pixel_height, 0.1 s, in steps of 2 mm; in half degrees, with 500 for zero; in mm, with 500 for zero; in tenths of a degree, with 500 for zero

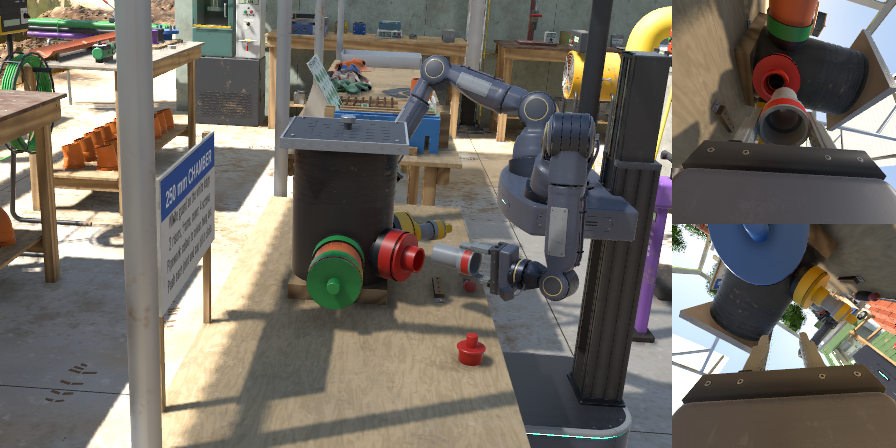R 163 554 2226, -6 0 -100, 77 64 -5, 43. L 325 618 1722, -80 2 60, -10 -99 -10, 61. Base. Camera 1420, 1 30 95, 100 -4 0

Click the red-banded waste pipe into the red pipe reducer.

R383175433500500500500 L456268390505495500490 B500500500
